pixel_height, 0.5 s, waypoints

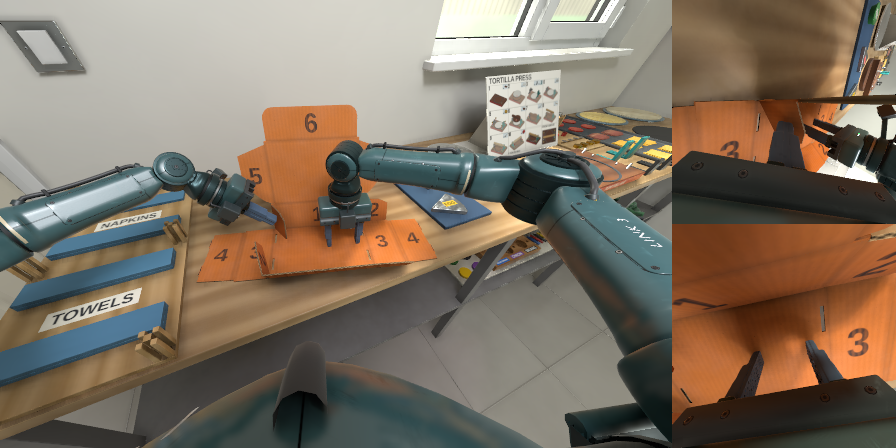R 18 401 385, 0 100 1, 99 0 15, 59. L -158 355 409, 70 69 16, 70 -72 2, 0. Base. Camera 416, 0 67 74, 100 0 0

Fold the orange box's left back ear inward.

R342241006499499499501 L283217053499501500501 B500500500
